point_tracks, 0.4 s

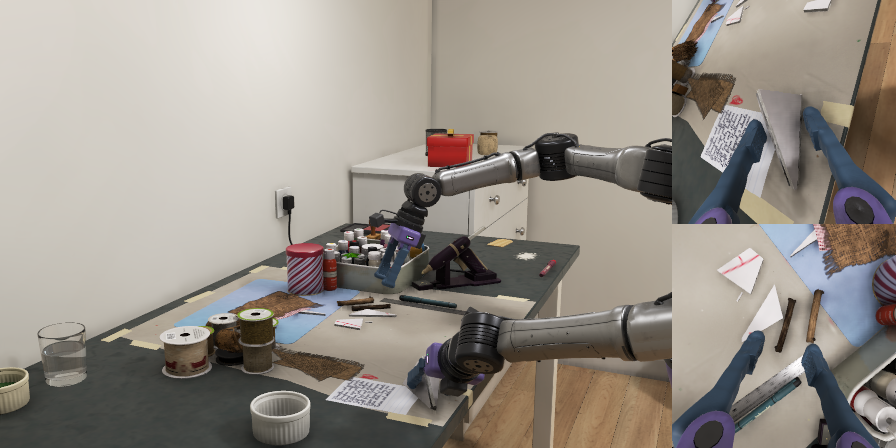R 112 117 1645, -37 92 12, -21 -21 95, 46. L 160 262 1222, -23 45 87, 97 21 14, 46. Camera 550, -2 -98 -22
0: (405.7, 226.0, 1.630)
1: (389.1, 279.5, 1.613)
2: (381.0, 271.2, 1.676)
10: (457.8, 360.0, 1.118)
11: (449.6, 384.1, 1.226)
12: (412.2, 376.9, 1.217)

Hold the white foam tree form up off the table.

0: (405.5, 226.2, 1.631)
1: (388.9, 279.7, 1.614)
2: (380.9, 271.4, 1.677)
10: (457.2, 361.2, 1.119)
11: (445.5, 385.1, 1.226)
12: (415.4, 379.1, 1.219)
